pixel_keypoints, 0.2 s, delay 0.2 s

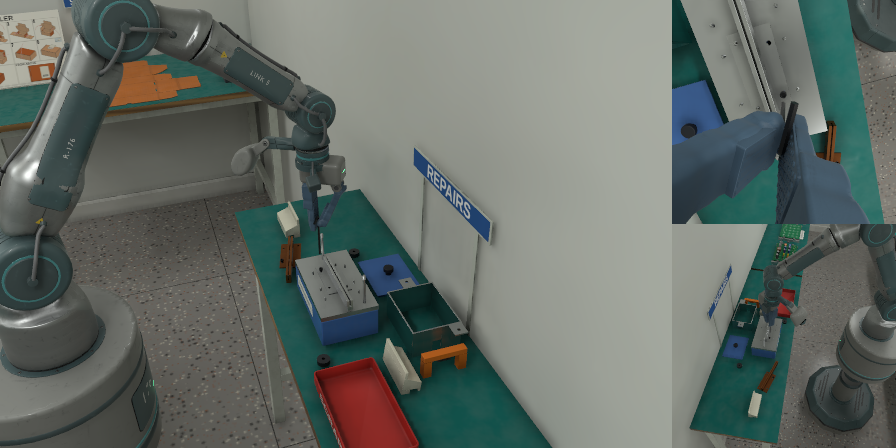R -38 -2 1315, 4 85 53, -96 -10 24, 3. Base. Camera 898, -3 -85 -53

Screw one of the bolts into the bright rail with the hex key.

R477416499485493503477495496
